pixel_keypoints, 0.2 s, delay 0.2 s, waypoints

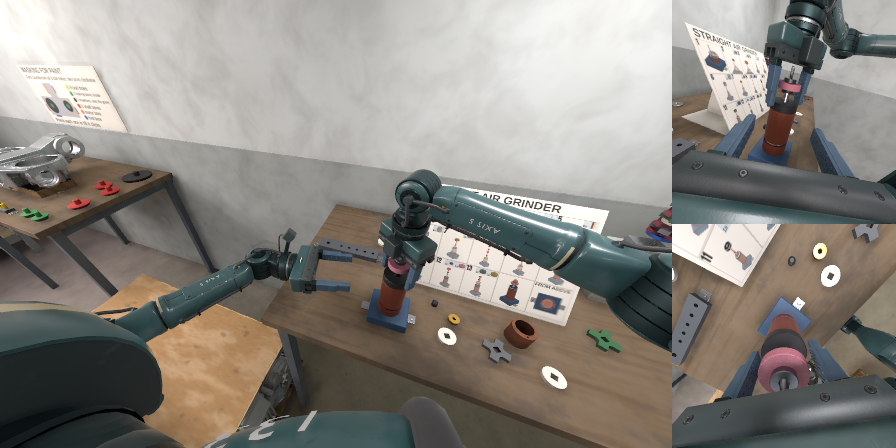R 140 110 508, 0 80 60, 50 52 -69, 66. L 24 111 525, 99 8 -8, -11 60 -79, 77. Base. Camera 558, 0 -80 -61

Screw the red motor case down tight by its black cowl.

R571510500543560479579583523 L459562501508595500511547499 B500500500
